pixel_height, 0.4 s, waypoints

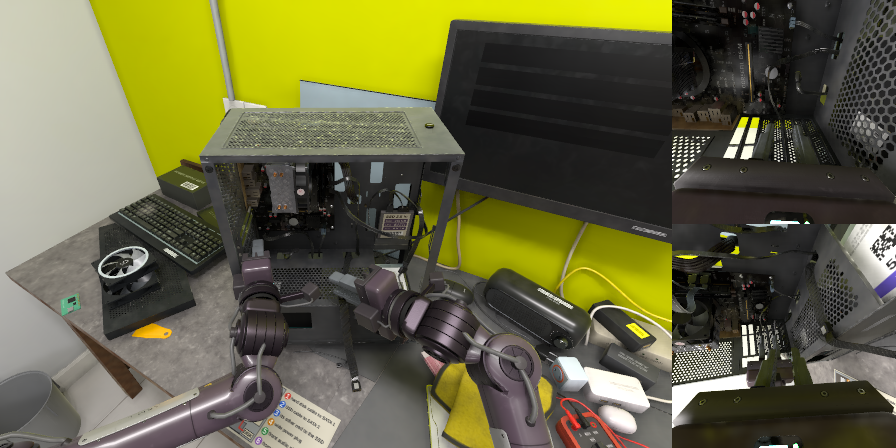R 6 448 399, -69 29 66, 28 95 -13, 20. L -156 457 494, -21 9 97, 0 100 -9, 26. Base. Head 0 38. Camera 680, 0 61 79, 100 0 0

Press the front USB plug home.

R339284232 L265262223501525496500
